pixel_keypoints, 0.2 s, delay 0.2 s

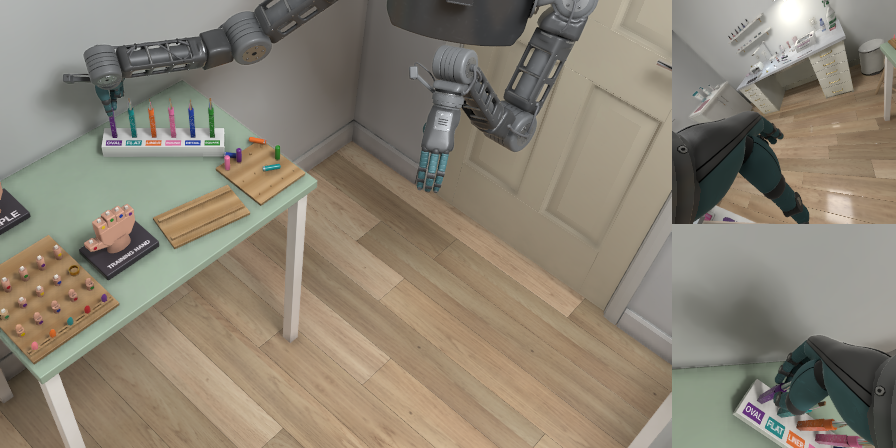R -565 -288 2050, -6 72 69, -13 -69 71, 11, tips 15 34 124, 24 60 125, 6 60 125, -10 42 56. L 193 -124 1748, -7 65 76, 19 -74 65, 96, tips 15 12 123, 21 -106 124, 4 -106 125, -13 -107 122. Base. Camera 2301, 7 -65 -76

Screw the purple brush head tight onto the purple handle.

R265267499280331502270322499t500499500i500501500m500501500r500499504 L598350500592385500586441500 B500500500
